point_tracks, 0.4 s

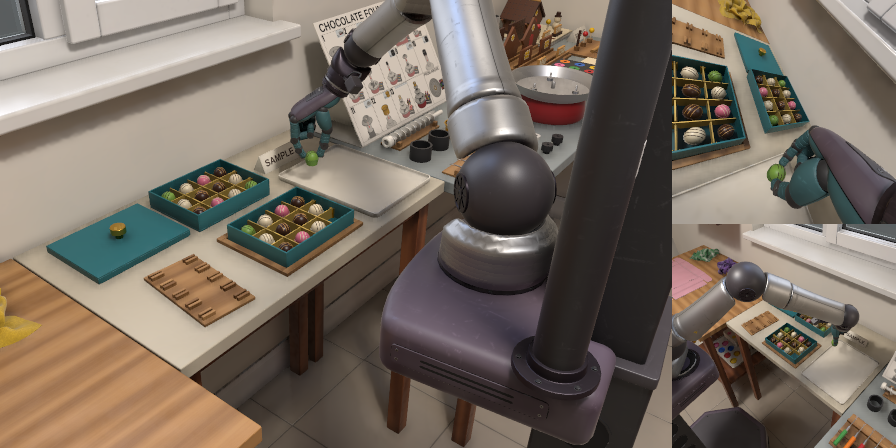R -51 -148 1373, 4 85 53, -100 6 -3, 10, tips 15 29 125, 15 63 126, 6 44 67, -10 41 60, -21 41 54. Camera 1430, 2 -85 -52
0: (306.5, 94.9, 1.310)
1: (317.2, 150.1, 1.374)
2: (302.7, 151.0, 1.373)
3: (0.015, 0.029, 0.125)
4: (0.015, 0.063, 0.126)
5: (0.006, 0.044, 0.067)
6: (-0.010, 0.041, 0.060)
7: (-0.021, 0.041, 0.054)

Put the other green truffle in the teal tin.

0: (321.2, 112.7, 1.220)
1: (329.6, 171.1, 1.283)
2: (319.2, 172.0, 1.282)
3: (0.016, 0.035, 0.123)
4: (0.016, 0.057, 0.124)
7: (-0.020, 0.040, 0.055)
